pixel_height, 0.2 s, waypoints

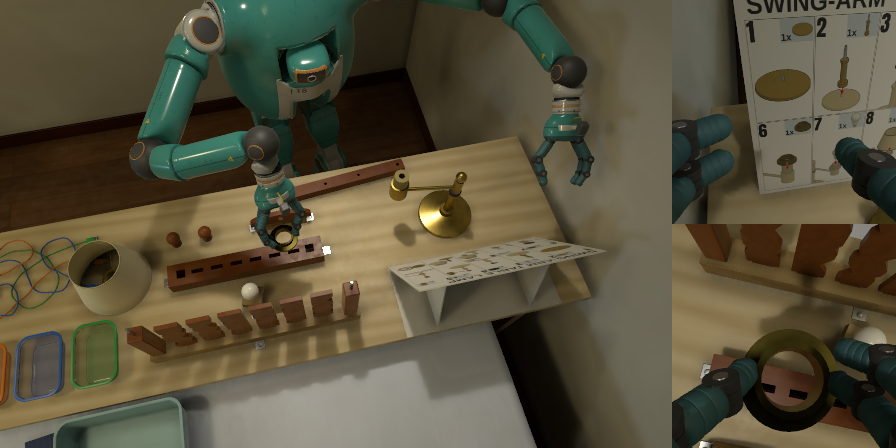R -116 997 449, 14 89 -43, -88 -9 -46, 41, tips 0 -24 149, 12 37 146, -12 33 150. L 519 947 566, 3 61 -79, -100 0 -3, 60, tips 0 39 145, 12 -38 147, -12 -38 147. Base. Camera 1217, 0 90 43, 100 0 0

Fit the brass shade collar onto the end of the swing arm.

R306218242501489500485t500507499i500500500m500489498 L560178270t500500500i500500500m500500500 B500500500
